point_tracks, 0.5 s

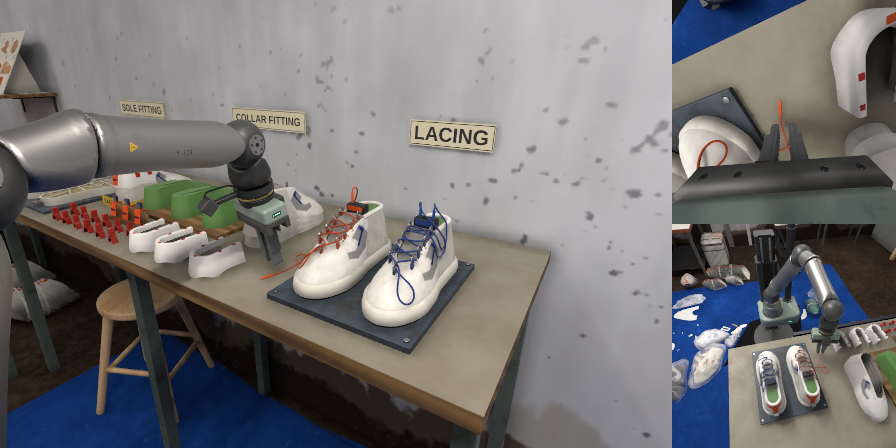R -121 61 771, 16 86 48, -66 -27 70, 13. Base. Camera 374, 0 -93 -36
0: (256.3, 198.7, 0.714)
1: (276.7, 257.4, 0.760)
2: (267.5, 251.9, 0.783)
base: (0.000, 0.000, 0.000)

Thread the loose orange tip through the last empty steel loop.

0: (255.3, 210.6, 0.717)
1: (276.0, 268.8, 0.761)
2: (267.9, 262.6, 0.786)
